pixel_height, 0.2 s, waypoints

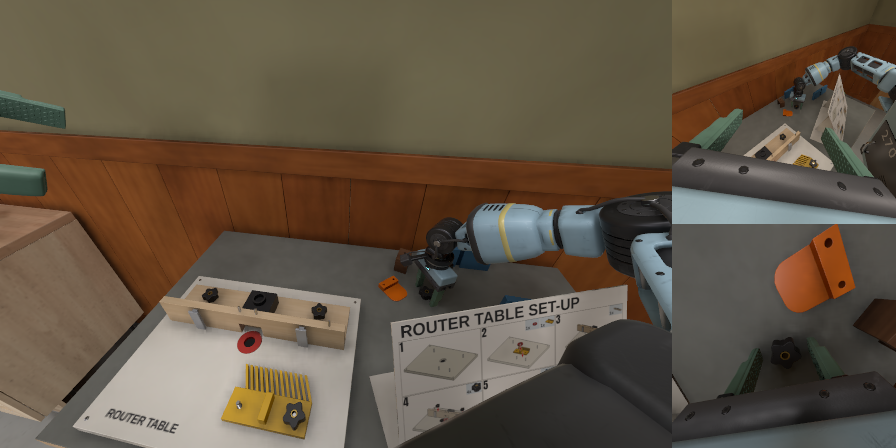R 260 571 471, -1 100 1, -29 -1 96, 62. L -262 67 219, 74 40 53, 49 21 -84, 110. Base. Camera 593, 0 57 82, 100 0 0

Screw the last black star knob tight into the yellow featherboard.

R425291022501501500500 L034140527500500500500 B500499500
